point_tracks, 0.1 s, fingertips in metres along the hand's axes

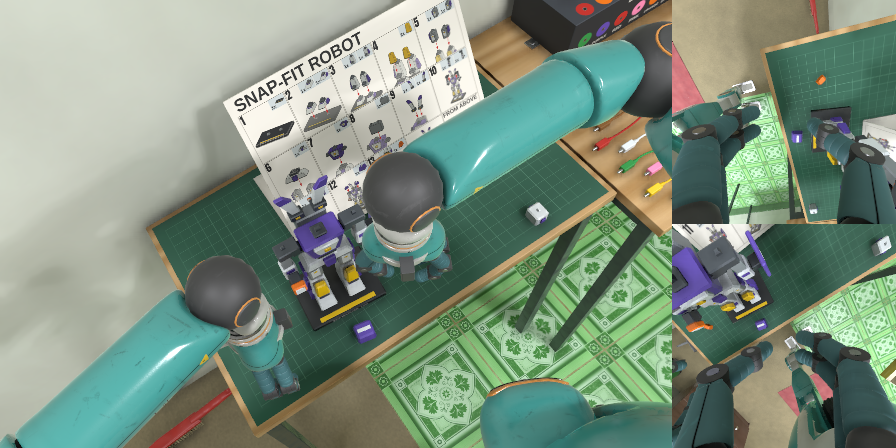R 87 56 727, 12 36 93, 99 -11 -8, 25, tips 0 -21 145, 12 21 147, -12 20 146. L -79 174 754, 13 46 88, -29 -83 48, 52, tips 0 35 146, 12 -34 147, -12 -34 147. Base. Camera 898, -12 -47 -88
0: (402.2, 234.7, 0.616)
1: (385.3, 268.6, 0.729)
2: (420.3, 265.0, 0.725)
3 thumb: (0.000, -0.021, 0.145)
4 index: (0.012, 0.021, 0.147)
5 middle: (-0.012, 0.020, 0.146)
10: (252.5, 327.3, 0.649)
11: (269.2, 329.7, 0.772)
12: (282.1, 380.6, 0.737)
13 thumb: (0.000, 0.035, 0.146)
14 index: (0.012, -0.034, 0.147)
15 middle: (-0.012, -0.034, 0.147)
base: (0.000, 0.000, 0.000)

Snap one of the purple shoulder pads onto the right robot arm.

0: (434.3, 196.6, 0.623)
1: (414.4, 243.5, 0.732)
2: (449.7, 239.8, 0.728)
10: (275.7, 323.3, 0.668)
11: (280.4, 330.6, 0.789)
12: (311.2, 370.5, 0.758)
14 index: (0.012, -0.034, 0.146)
